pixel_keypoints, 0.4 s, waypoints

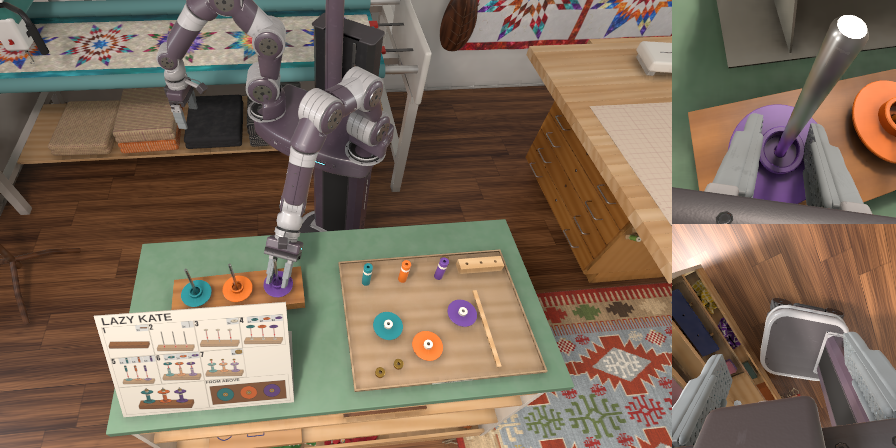R -505 -371 1491, -3 59 81, 13 -80 59, 94. L -166 161 1235, -22 96 16, -96 -24 14, 35. Base. Camera 2021, 2 -59 -80

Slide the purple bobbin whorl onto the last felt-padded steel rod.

R343292500346353500357321500 L449523501430579501453588500 B500500500
